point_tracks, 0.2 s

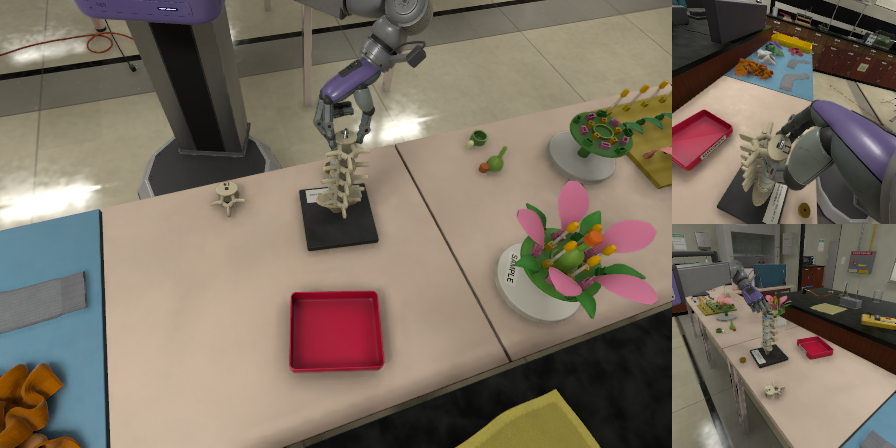R 14 -156 694, 2 81 58, -98 13 -15, 34, tips 15 19 122, 24 69 123, 6 68 123, -8 31 76, -17 32 67. Base. Camera 1551, 6 -51 -86
0: (342.2, 67.7, 0.624)
1: (357.1, 135.7, 0.698)
2: (327.8, 138.4, 0.690)
3: (0.015, 0.019, 0.122)
4: (0.024, 0.069, 0.123)
5: (0.006, 0.068, 0.123)
6: (-0.008, 0.031, 0.076)
7: (-0.017, 0.032, 0.067)
base: (0.000, 0.000, 0.000)

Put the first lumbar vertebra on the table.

0: (343.0, 65.8, 0.620)
1: (353.9, 134.7, 0.693)
2: (332.6, 136.7, 0.687)
3: (0.016, 0.030, 0.120)
4: (0.023, 0.060, 0.121)
5: (0.005, 0.060, 0.120)
6: (-0.008, 0.030, 0.072)
7: (-0.016, 0.032, 0.063)
